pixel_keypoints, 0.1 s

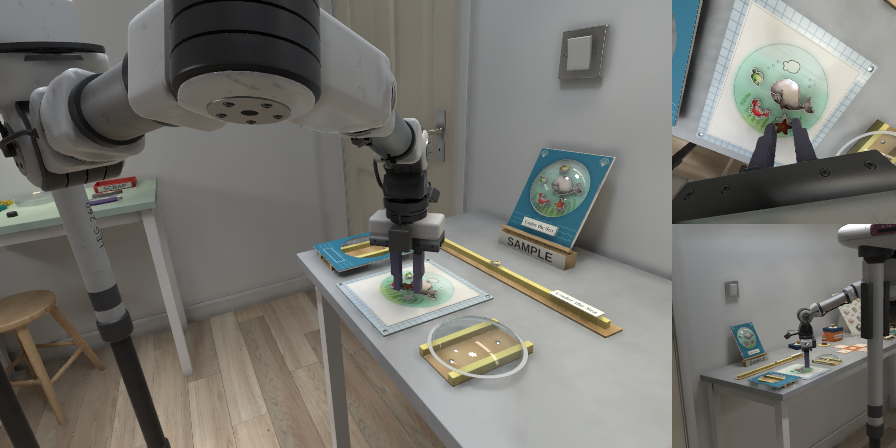R 121 100 650, 8 94 34, 90 8 -43, 23. Base. Camera 357, -8 -94 -34

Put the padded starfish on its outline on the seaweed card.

R569493504560590501582595505 B500500500
